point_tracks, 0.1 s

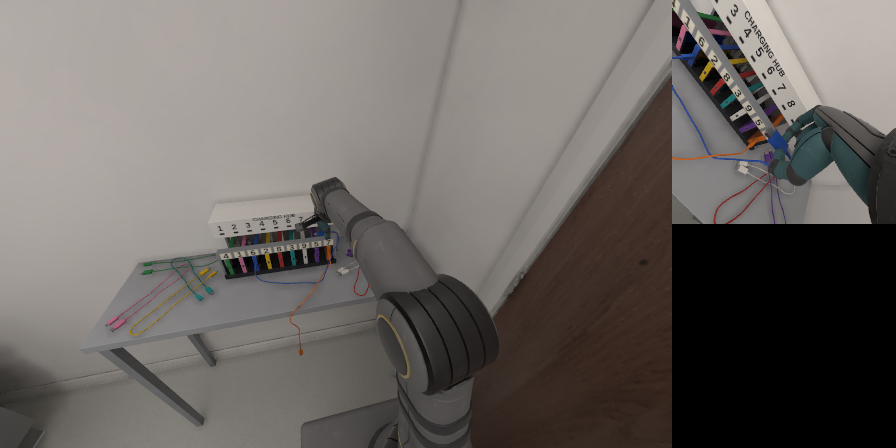R -32 30 661, 14 77 62, -30 -56 77, 5, tips 14 27 90, 15 51 92, 6 38 53. Base. Camera 1504, 0 -81 -59
0: (316.4, 199.2, 0.587)
1: (325.4, 235.9, 0.651)
2: (323.1, 230.8, 0.671)
3: (0.014, 0.027, 0.090)
4: (0.015, 0.051, 0.092)
5: (0.006, 0.038, 0.053)
base: (0.000, 0.000, 0.000)

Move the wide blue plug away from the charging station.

0: (311.3, 211.0, 0.589)
1: (320.5, 245.9, 0.655)
2: (318.8, 241.6, 0.671)
3: (0.014, 0.032, 0.089)
4: (0.016, 0.046, 0.089)
